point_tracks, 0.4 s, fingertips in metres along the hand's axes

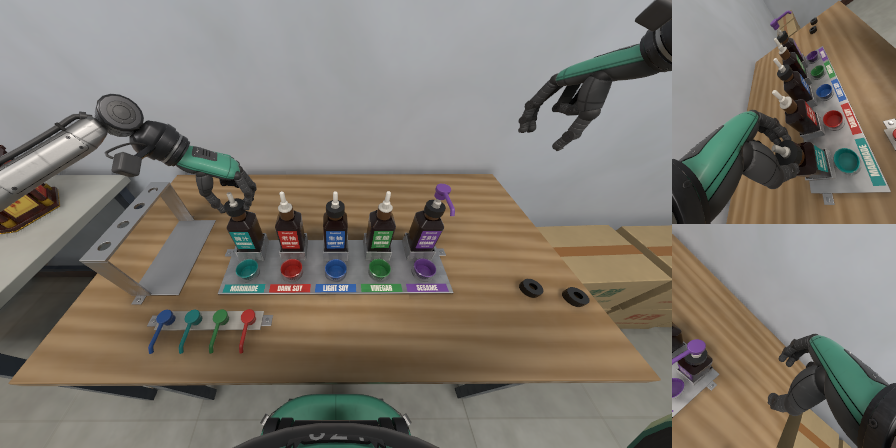R 372 -162 400, 0 68 73, -21 -72 66, 52, tips 15 13 124, 24 80 126, 6 80 126, -10 40 66, -21 39 59. L -224 -43 494, 0 68 73, -95 23 -22, 32, tips 17 -22 124, 24 -70 126, 5 -69 125, -10 -43 56, -22 -41 51. Base. Head 0 41. Camera 518, 0 -68 -73
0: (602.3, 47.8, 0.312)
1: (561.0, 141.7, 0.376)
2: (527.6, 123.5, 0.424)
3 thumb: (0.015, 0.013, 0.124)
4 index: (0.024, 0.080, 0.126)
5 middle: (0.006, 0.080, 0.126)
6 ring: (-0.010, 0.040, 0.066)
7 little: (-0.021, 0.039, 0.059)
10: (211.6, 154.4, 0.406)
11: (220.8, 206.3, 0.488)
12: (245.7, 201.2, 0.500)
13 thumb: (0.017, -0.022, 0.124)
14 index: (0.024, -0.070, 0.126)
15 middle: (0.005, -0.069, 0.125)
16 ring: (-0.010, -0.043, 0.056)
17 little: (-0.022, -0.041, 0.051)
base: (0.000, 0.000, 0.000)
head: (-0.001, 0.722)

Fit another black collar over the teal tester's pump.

0: (601.6, 48.1, 0.313)
1: (560.5, 141.7, 0.377)
2: (527.3, 123.6, 0.425)
5 middle: (0.006, 0.081, 0.126)
10: (212.6, 156.4, 0.407)
11: (228.7, 202.1, 0.501)
12: (240.0, 208.4, 0.488)
13 thumb: (0.018, -0.061, 0.109)
14 index: (0.021, -0.048, 0.119)
15 middle: (0.006, -0.050, 0.117)
16 ring: (-0.011, -0.042, 0.056)
17 little: (-0.021, -0.040, 0.052)
